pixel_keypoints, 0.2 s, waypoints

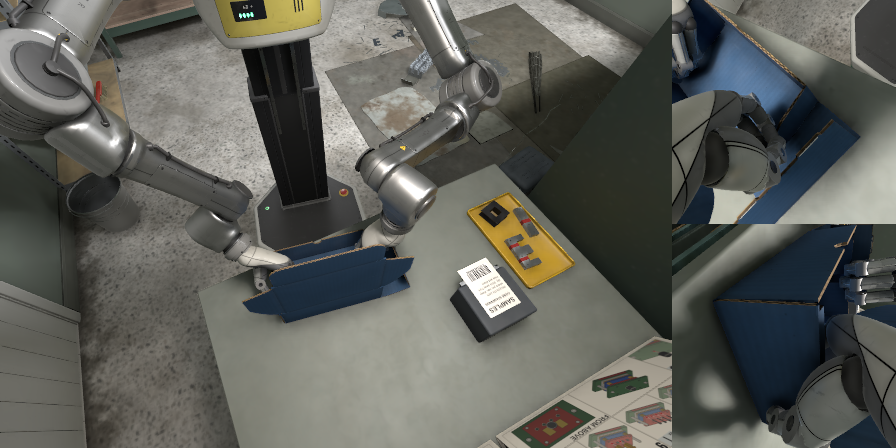R -123 175 756, 15 97 20, 96 -19 18, 11, tips 17 39 132, 26 66 134, 6 68 134, -11 69 132. L 133 64 765, 51 45 73, 86 -32 -40, 0, tips 25 -81 115, 23 -91 113, 5 -91 120, -14 -84 114. Base. Camera 766, -3 -51 -86

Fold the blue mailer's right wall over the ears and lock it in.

R438539527440619497452615496t501502499i500499500m500500500r500500500 L533508510561539508553543509t502495495i501499501m500500500r499497501 B500500500
